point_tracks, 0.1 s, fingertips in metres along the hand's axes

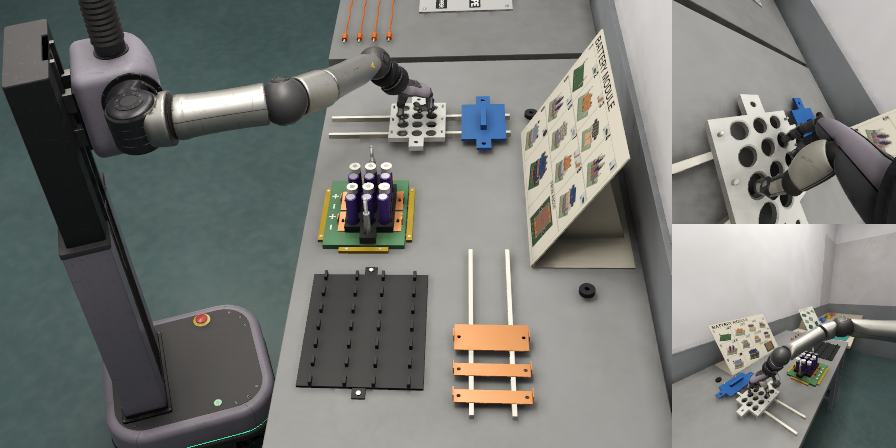R 183 -246 2083, 9 74 66, 93 -30 20, 40, tips 12 3 105, 13 75 106, 6 37 62, -8 34 55. Base. Camera 1263, -9 -74 -67
0: (413.8, 69.6, 2.004)
1: (403.6, 118.4, 2.077)
2: (427.7, 111.1, 2.089)
3 thumb: (0.012, 0.003, 0.105)
4 index: (0.013, 0.075, 0.106)
5 middle: (0.006, 0.037, 0.062)
6 ring: (-0.008, 0.034, 0.055)
base: (0.000, 0.000, 0.000)

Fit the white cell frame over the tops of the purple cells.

0: (414.5, 73.6, 2.010)
1: (404.4, 122.0, 2.084)
2: (428.3, 114.8, 2.096)
3 thumb: (0.013, 0.004, 0.105)
5 middle: (0.005, 0.036, 0.062)
